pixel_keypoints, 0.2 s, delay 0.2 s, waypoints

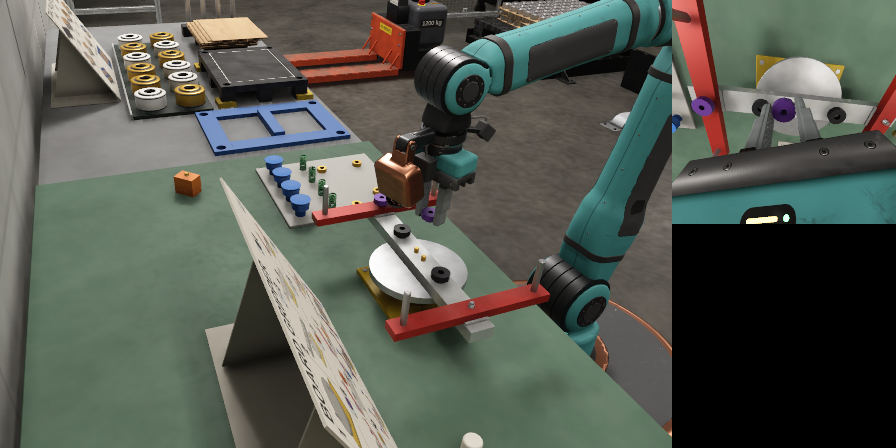R 156 -19 955, -4 83 55, 66 44 -61, 28. Base. Camera 632, 4 -84 -54

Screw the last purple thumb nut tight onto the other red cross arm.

R634432388607534384634541407 B500500500
